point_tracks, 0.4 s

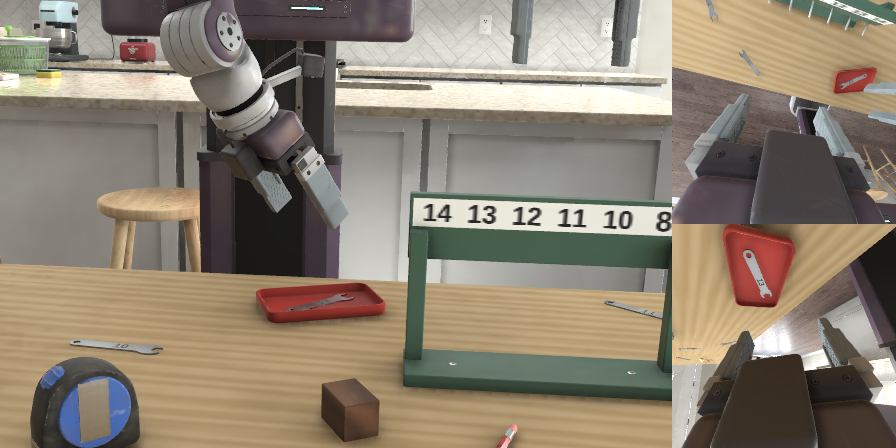R -35 -22 910, 43 71 55, -64 -19 74, 94. L 245 -178 840, -2 97 23, -100 -3 0, 94. Camera 1102, 2 -97 -23
0: (252.5, 120.8, 0.844)
1: (336.5, 212.8, 0.868)
2: (274.4, 195.6, 0.952)
10: (580.6, -68.9, 0.812)
11: (515.2, 51.1, 0.840)
12: (624.2, 53.8, 0.840)

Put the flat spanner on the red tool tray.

done
